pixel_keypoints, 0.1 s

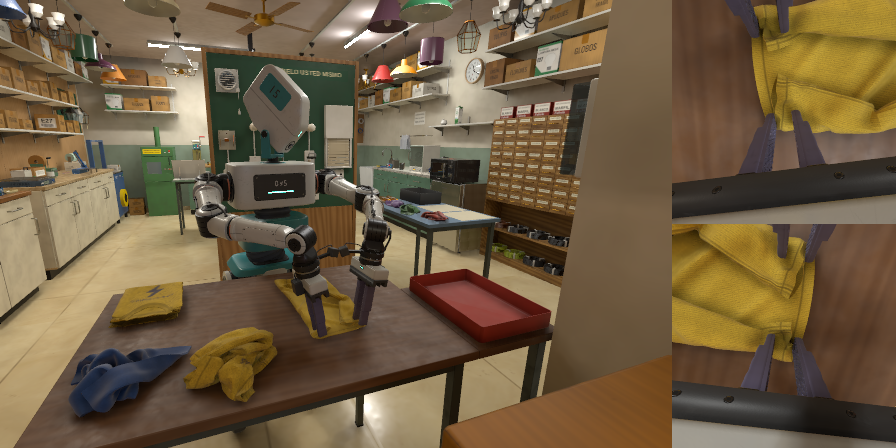R -45 281 896, 16 94 31, 44 21 -87, 26. L 69 270 953, -15 98 16, -44 -21 87, 24. Base. Camera 1306, 0 -97 -24

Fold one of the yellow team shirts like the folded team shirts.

R475596501480649497485660505 L530580500520635496526644504
